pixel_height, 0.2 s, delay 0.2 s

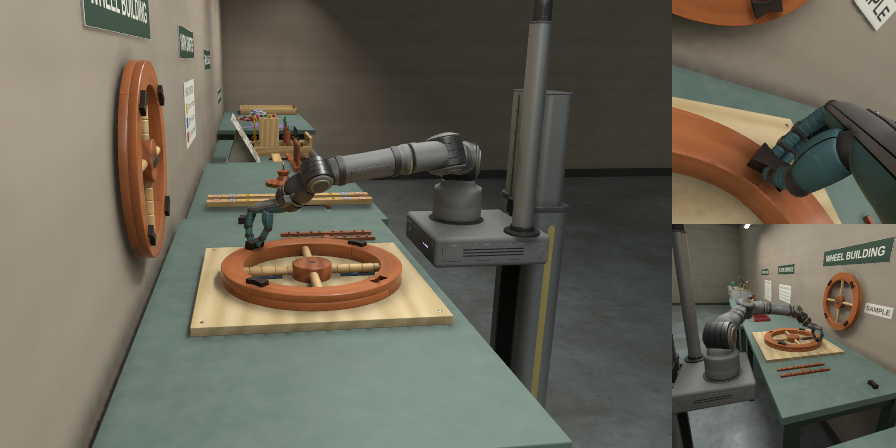R -181 395 1342, -26 96 -6, -82 -19 55, 8, tips 12 26 104, 16 47 105, 3 48 106. Base. Camera 463, 0 26 97, 100 -1 0

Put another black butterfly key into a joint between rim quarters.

R252241064490500487492t501520493i500487494m500493496 B500500500
